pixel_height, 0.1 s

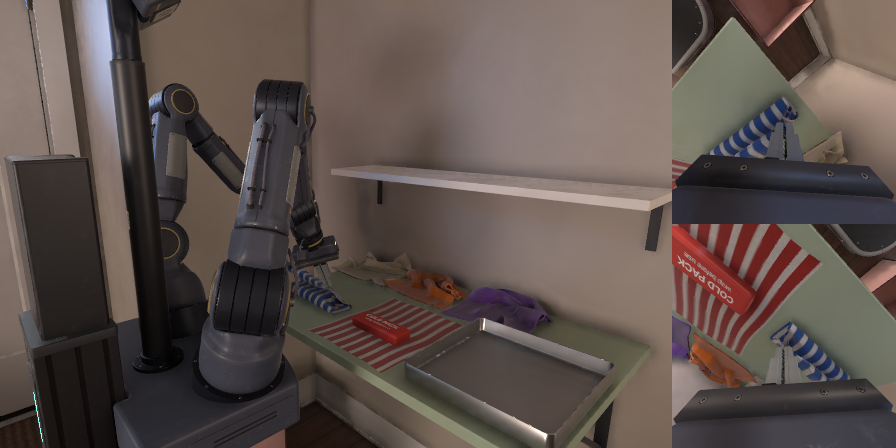R -25 394 1064, 30 92 26, -95 28 11, 2. L -160 394 1231, 30 92 26, 3 -28 96, 2. Base. Camera 489, 0 22 98, 100 1 0

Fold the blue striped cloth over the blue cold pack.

R323289075505500494499 L279269074505500494498 B500500500
